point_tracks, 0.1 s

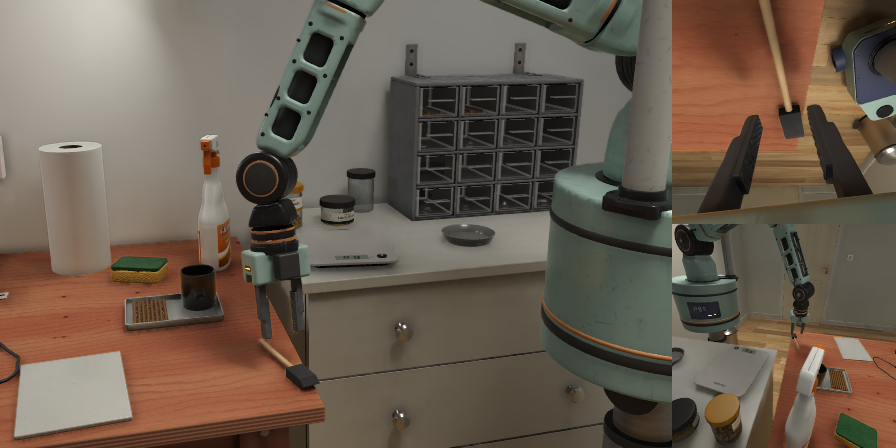R -77 161 1081, 9 99 13, 86 -14 49, 40. Camera 508, 0 -96 -28
0: (274.2, 252.6, 1.066)
1: (263.5, 338.1, 1.066)
2: (300.5, 329.3, 1.096)

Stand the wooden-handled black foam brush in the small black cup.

0: (269.2, 270.1, 1.093)
1: (266.1, 351.7, 1.100)
2: (288.3, 346.1, 1.118)
